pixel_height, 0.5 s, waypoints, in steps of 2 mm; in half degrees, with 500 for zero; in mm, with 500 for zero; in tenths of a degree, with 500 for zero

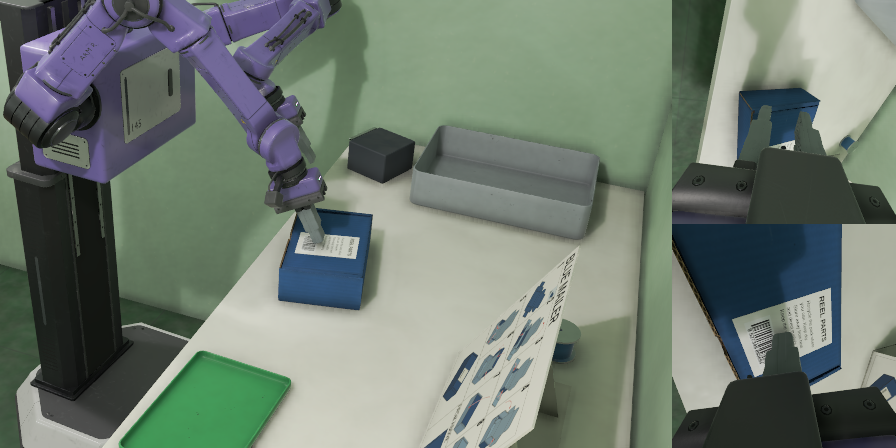R 19 818 1346, 42 90 -5, 90 -43 -11, 0. L -19 750 1521, 53 85 -6, 84 -53 -10, 28. Base. Camera 1670, 3 51 86, 100 -7 0

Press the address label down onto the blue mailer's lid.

R313231428500500500500 L301158460500500500500
